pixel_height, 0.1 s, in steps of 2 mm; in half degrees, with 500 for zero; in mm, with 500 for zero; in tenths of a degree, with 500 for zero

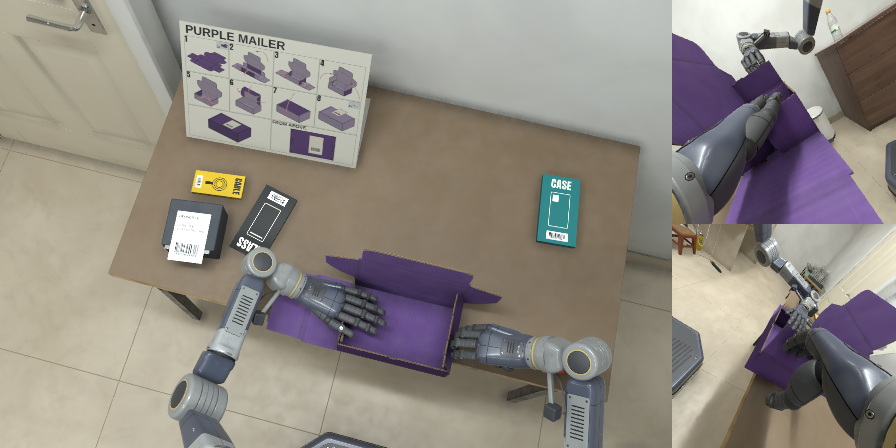R 274 1374 174, -20 98 5, -95 -21 24, 77, tips 15 2 124, 21 94 126, 4 95 125, -12 95 121, -28 94 108. L 7 1489 265, 46 84 -29, -81 53 26, 28, tips 51 -105 74, 26 -143 97, 5 -153 102, -18 -145 98, -40 -124 85. Base. Camera 2279, -1 95 32, 100 1 0

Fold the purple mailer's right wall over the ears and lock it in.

R470354450501500505484t500507500i500489500m500488500r500488500l500491501 L344325389498500503503t503504505i500500500m500500500r500501500l500502503 B500500500
